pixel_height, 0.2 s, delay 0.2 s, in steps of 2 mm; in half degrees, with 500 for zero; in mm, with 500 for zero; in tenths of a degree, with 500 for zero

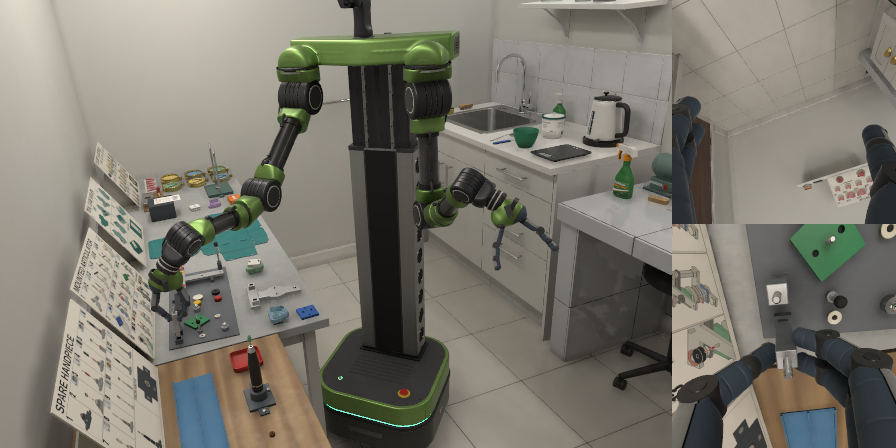R -520 810 1300, 0 100 0, 96 0 28, 10, tips 0 -13 145, 12 15 146, -12 14 146. L 436 675 1260, 24 79 -56, 95 -31 -2, 126, tips 0 75 145, 12 -74 147, -12 -74 147. Base. Camera 1705, -3 40 92, 100 8 0

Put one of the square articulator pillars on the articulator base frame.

R202284475500501500490t500510495i500492497m500491497 L524254515i500500500m500500500 B500500500
